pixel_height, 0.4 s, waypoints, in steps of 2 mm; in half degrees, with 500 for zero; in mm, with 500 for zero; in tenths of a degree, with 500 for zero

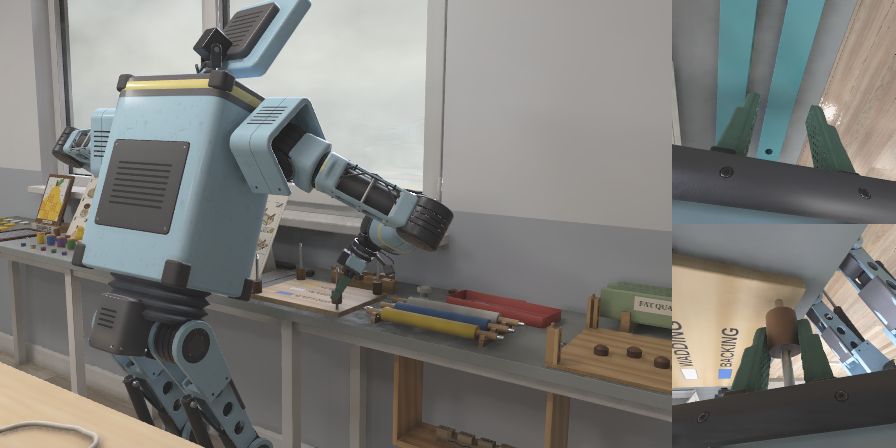R 4 459 1702, -50 86 5, -10 0 -99, 25. L -520 469 2078, 0 100 0, -59 0 -81, 44. Base. Camera 1274, 0 16 99, 100 -1 0

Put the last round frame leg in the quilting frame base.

R335299400501500500512 L169264403 B500500500
